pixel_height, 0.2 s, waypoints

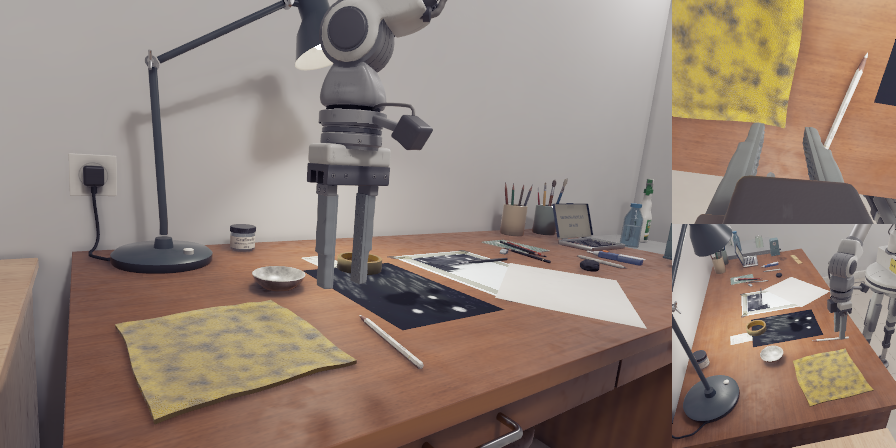R 16 126 442, 1 100 0, 81 -1 58, 34. Camera 220, 1 16 99, 100 -7 0

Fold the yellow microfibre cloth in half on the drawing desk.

R333311053500499501500
